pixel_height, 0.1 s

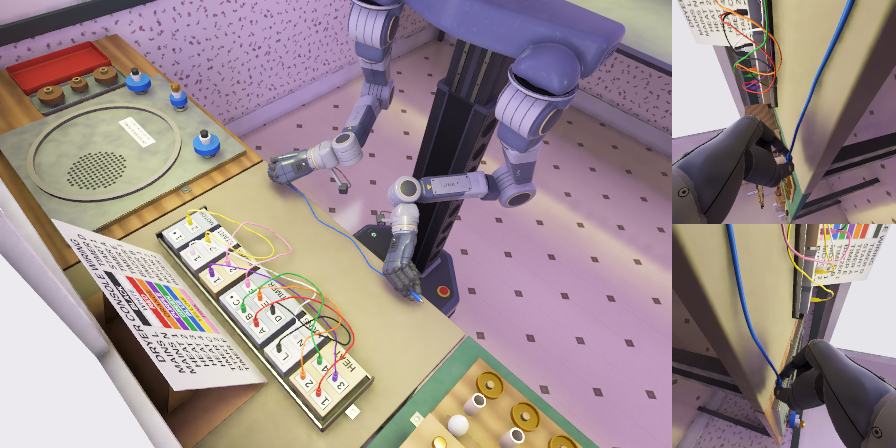R -115 889 888, -57 60 57, -73 -4 -69, 0, tips 14 36 124, 16 57 127, 7 44 65, -10 42 58, -21 41 53. L 238 887 517, 55 57 -60, 72 4 70, 0, tips 14 -36 124, 16 -58 126, 6 -45 65, -10 -42 58, -21 -41 53. Base. Camera 920, 5 78 63, 100 -7 0

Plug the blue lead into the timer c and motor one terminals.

R271169048492499492500t502509497i502491497m500500500r500500500l501500500 L408286053500500500499t500492498i501509497m500500500r500499499l500500500 B500500500
